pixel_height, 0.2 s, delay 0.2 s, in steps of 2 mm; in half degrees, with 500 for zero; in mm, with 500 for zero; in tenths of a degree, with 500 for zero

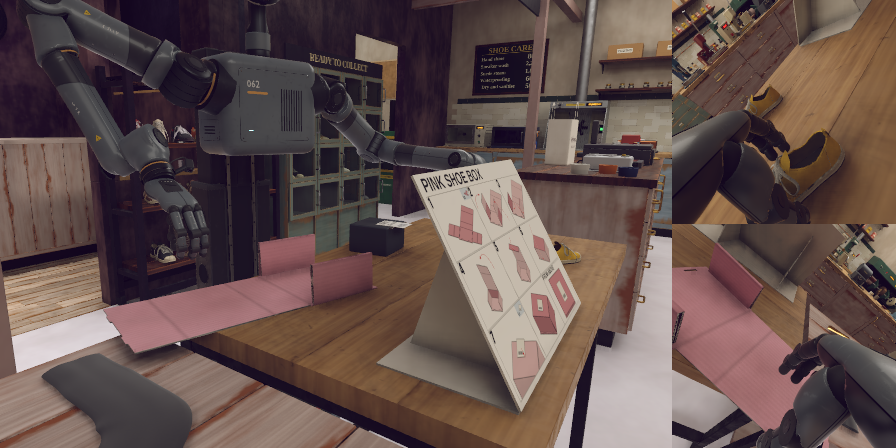R -289 226 857, 2 100 -4, 72 -4 -69, 70, tips 16 3 124, 28 90 125, 6 90 124, -16 90 121. L 447 289 1273, 3 100 -8, -42 8 90, 64, tips 17 -7 124, 27 -87 125, 6 -88 125, -16 -89 121. Base. Camera 1119, 0 20 98, 100 -1 0

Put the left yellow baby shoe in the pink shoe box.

R185246446t500500500i500500500m500501500r500500500 L490233415500500500493t500498500i500504500m500505500r500505500 B500500500
